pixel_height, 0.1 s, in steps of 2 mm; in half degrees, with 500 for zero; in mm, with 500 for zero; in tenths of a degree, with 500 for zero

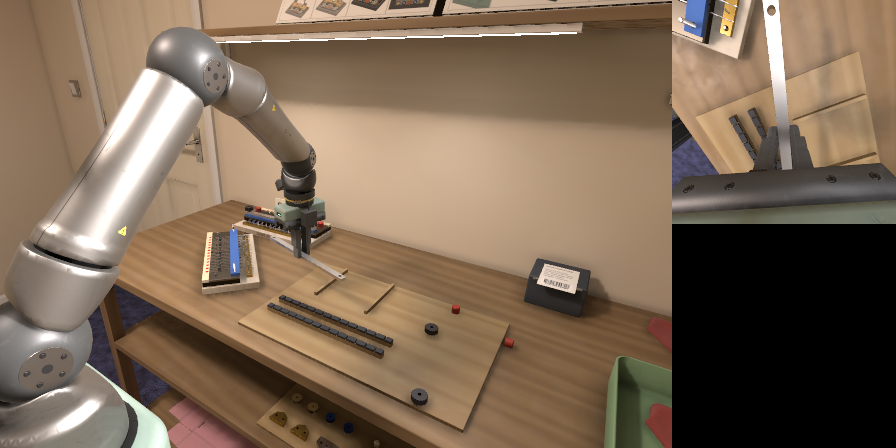R -80 421 851, 1 100 -1, 77 0 64, 13. Base. Camera 1343, 0 38 92, 100 0 0

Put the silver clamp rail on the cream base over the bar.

R283242462501511501487 B500500500
